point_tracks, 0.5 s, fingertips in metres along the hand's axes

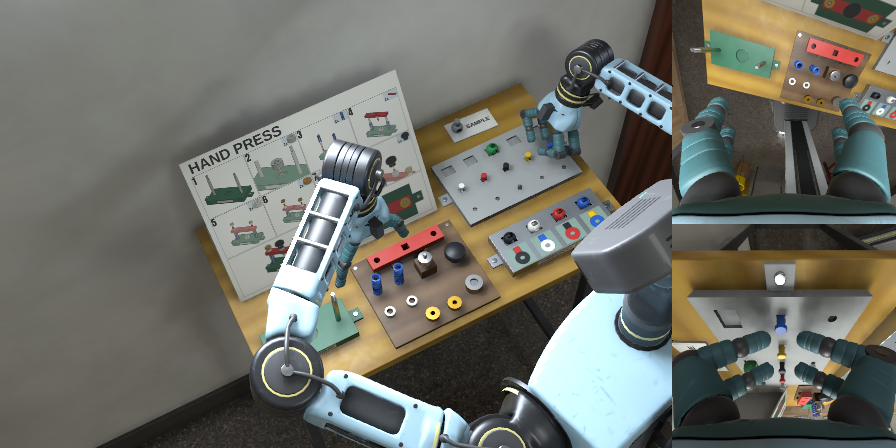R 404 -147 1752, -23 65 72, 44 73 -52, 22, tips 19 -19 109, 19 19 109, -19 18 109, -19 -18 109. L 45 39 1411, 11 53 84, 76 -58 27, 112, tips 19 66 131, 19 -66 131, -19 -66 131, -19 66 131. Base. Camera 1458, -11 -53 -84
0: (565.0, 102.7, 1.665)
1: (533.8, 141.1, 1.763)
2: (545.5, 155.6, 1.741)
3 thumb: (0.019, -0.019, 0.109)
4 index: (0.019, 0.019, 0.109)
5 middle: (-0.019, 0.018, 0.109)
6 ring: (-0.019, -0.018, 0.109)
10: (357.2, 206.1, 1.310)
11: (394.4, 223.1, 1.429)
12: (331.8, 272.1, 1.394)
13 thumb: (0.019, 0.066, 0.131)
14 index: (0.019, -0.066, 0.131)
15 middle: (-0.019, -0.066, 0.131)
16 ring: (-0.019, 0.066, 0.131)
base: (0.000, 0.000, 0.000)

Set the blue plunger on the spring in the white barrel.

0: (564.4, 105.6, 1.674)
1: (532.9, 142.9, 1.772)
2: (544.4, 157.6, 1.750)
4 index: (0.019, 0.019, 0.110)
10: (357.3, 206.3, 1.310)
11: (394.5, 223.1, 1.429)
12: (332.0, 272.2, 1.393)
